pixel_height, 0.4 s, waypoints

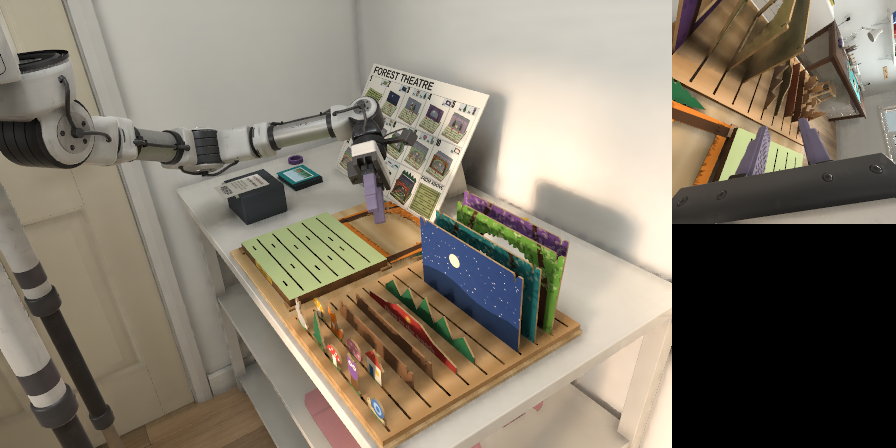R 33 460 827, 1 52 -85, -25 -83 -51, 38. Base. Camera 591, -5 50 86, 100 9 0

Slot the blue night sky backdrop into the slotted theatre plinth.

R374223108511548462500 B500500500
